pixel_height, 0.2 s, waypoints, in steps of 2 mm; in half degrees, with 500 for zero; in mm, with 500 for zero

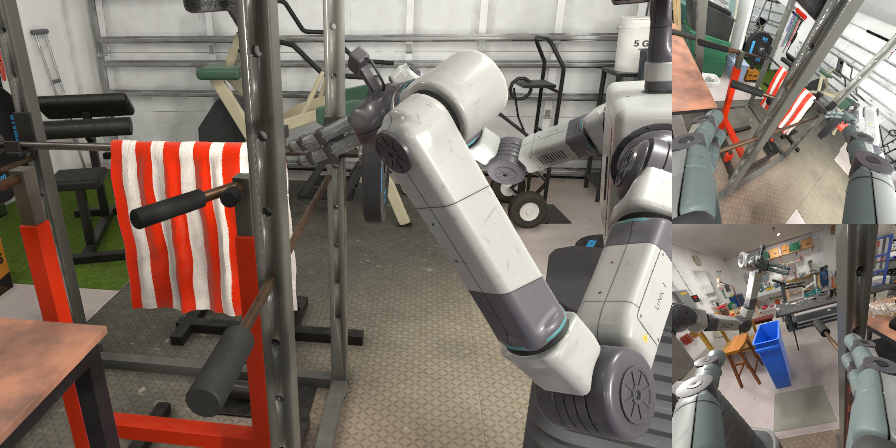R 89 273 1213, -16 15 -98, -96 19 19, 126, tips 0 -75 146, 12 74 147, -12 74 147. L 4 158 753, -50 27 82, 71 -42 57, 126, tips 0 75 145, 12 -74 147, -12 -74 147. Camera 1485, -1 38 93, 100 2 0

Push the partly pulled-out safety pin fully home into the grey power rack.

R377129606 L339121664t500499500i500501500m500501500
